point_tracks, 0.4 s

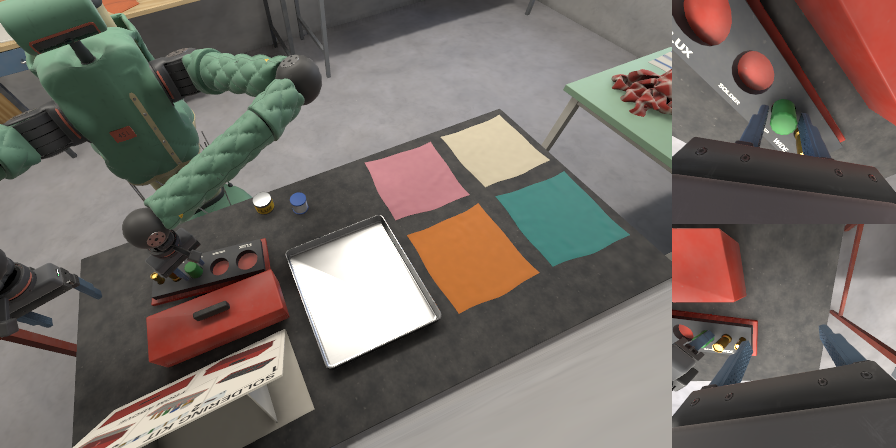R -567 178 675, 8 53 84, -82 51 -25, 93. L -386 120 846, 7 53 84, -58 71 -40, 43. Base. Camera 805, -8 -53 -84
0: (18.4, 285.8, 0.574)
1: (96.9, 291.2, 0.690)
2: (42.3, 322.0, 0.661)
10: (167.7, 246.7, 0.745)
11: (182.0, 276.7, 0.834)
12: (199.8, 258.8, 0.859)
base: (0.000, 0.000, 0.000)

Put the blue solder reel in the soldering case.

0: (18.3, 285.8, 0.574)
1: (96.8, 291.1, 0.690)
2: (42.2, 321.9, 0.661)
10: (159.7, 238.6, 0.715)
11: (175.6, 270.6, 0.803)
12: (194.2, 252.3, 0.828)
